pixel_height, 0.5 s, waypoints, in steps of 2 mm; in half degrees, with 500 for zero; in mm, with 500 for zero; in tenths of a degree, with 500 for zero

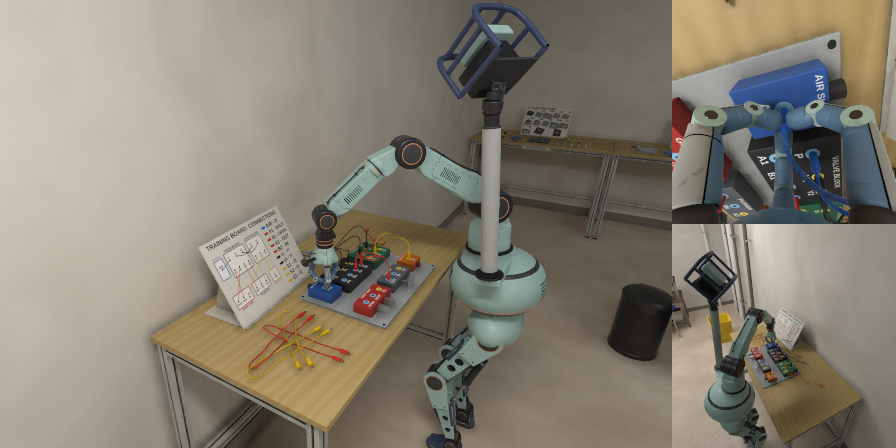R -42 777 1293, 0 100 0, -23 0 97, 6, tips 0 -11 130, 10 5 131, -10 5 131. Base. Camera 1661, 0 39 92, 100 0 0

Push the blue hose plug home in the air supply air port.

R324284438500500499494t500510493i483491485m517491485 B500500500
